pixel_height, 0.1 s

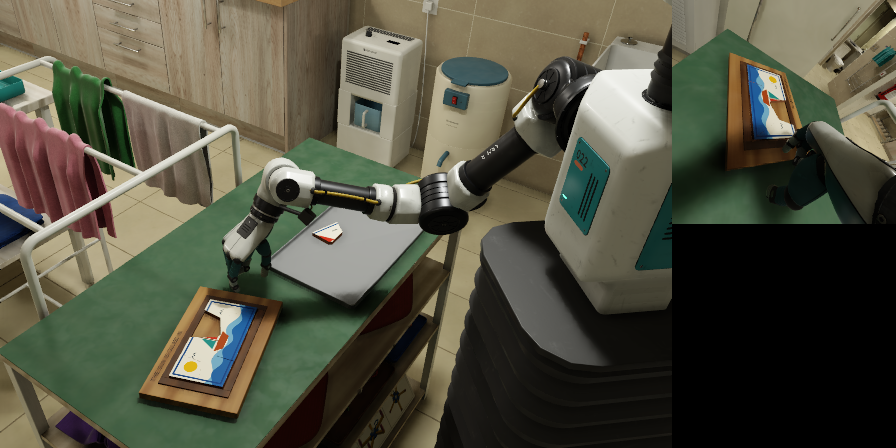R -139 856 936, 4 100 2, -75 4 -66, 34, tips 15 13 125, 15 81 125, 6 44 74, -10 40 66, -21 39 59. Base. Camera 909, 3 60 80, 100 -4 0

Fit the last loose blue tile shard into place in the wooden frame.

R270263052500539501499t500500500i500500500m500500500r500500500l500500500 B500500500
